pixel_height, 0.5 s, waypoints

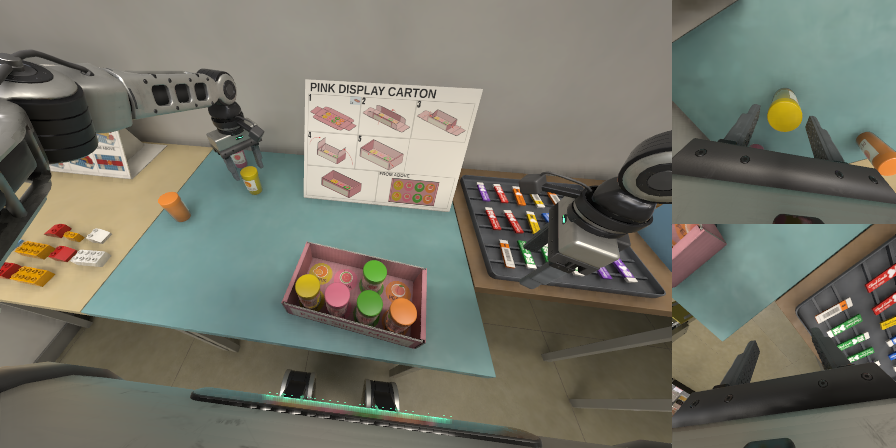R 347 355 190, 0 100 0, 52 0 85, 73. L -247 400 506, 0 100 0, -71 0 -71, 65. Base. Head 6 52. Camera 482, 0 79 61, 100 0 0

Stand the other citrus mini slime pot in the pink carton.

R531261128500500500500 L248170077500500501478 B500500500
